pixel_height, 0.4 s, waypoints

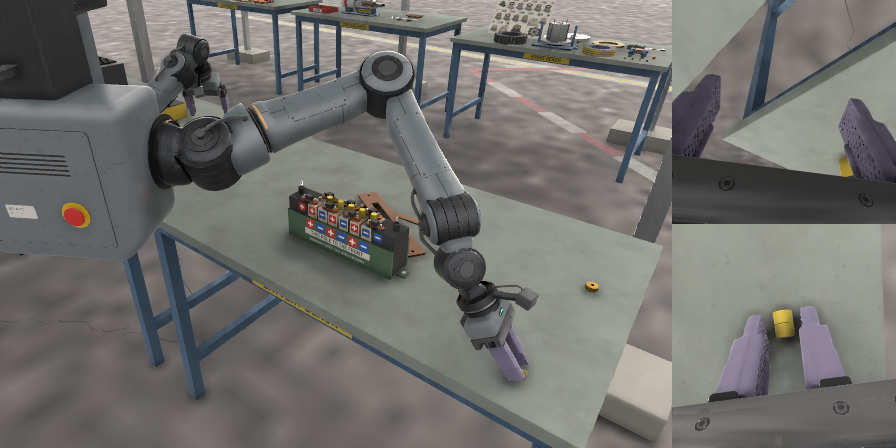R 312 639 585, 52 80 -30, -50 0 -86, 27. L -383 476 1447, 2 93 36, -100 0 5, 94. Base. Camera 660, 0 52 85, 100 -1 0

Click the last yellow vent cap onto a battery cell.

R516366019500501500473 L209110183 B500500500
